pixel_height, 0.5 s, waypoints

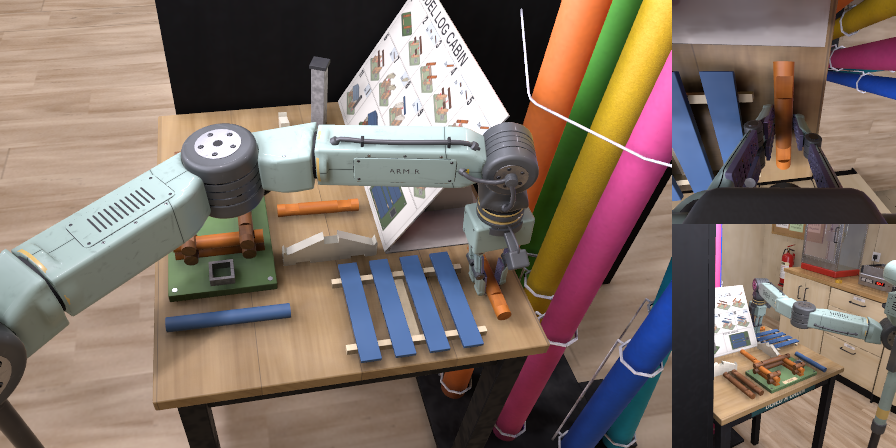R 265 752 607, 12 99 3, 98 -12 18, 24. Base. Camera 773, 2 73 69, 100 -3 0

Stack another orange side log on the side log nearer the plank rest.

R488274022500500500476 B500500500
